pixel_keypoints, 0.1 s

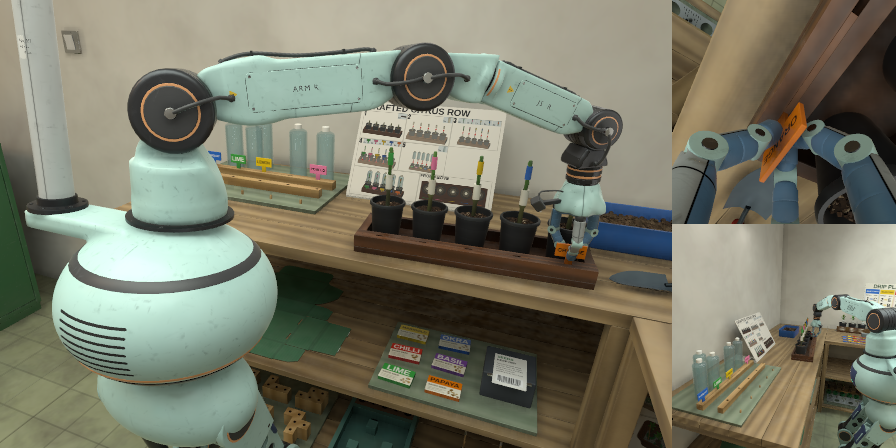R 472 56 938, 5 92 39, 31 -39 87, 0, tips 0 -10 146, 5 4 145, -5 4 146. Base. Camera 474, 2 -92 -39

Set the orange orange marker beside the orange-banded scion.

R741457500734546493731535507t500520488i479486483m521486483 B500500500
